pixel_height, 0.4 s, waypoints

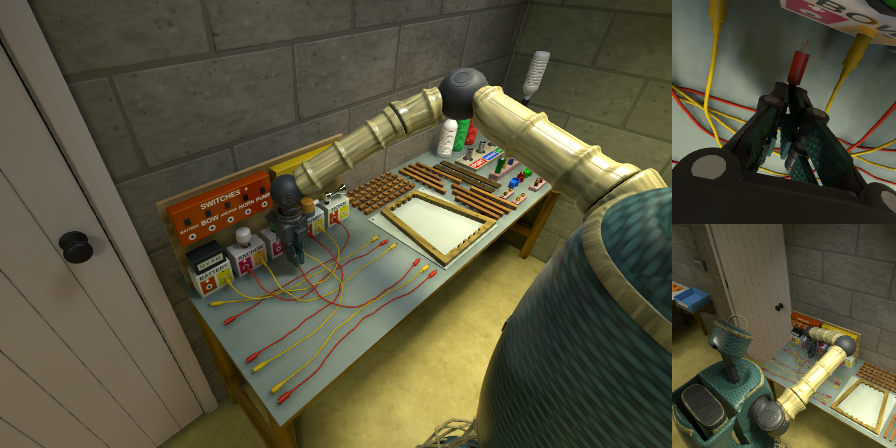R -116 711 723, 3 100 -2, 73 0 69, 5. Camera 762, 0 63 78, 100 -1 0

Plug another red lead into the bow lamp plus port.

R293258042500502501495
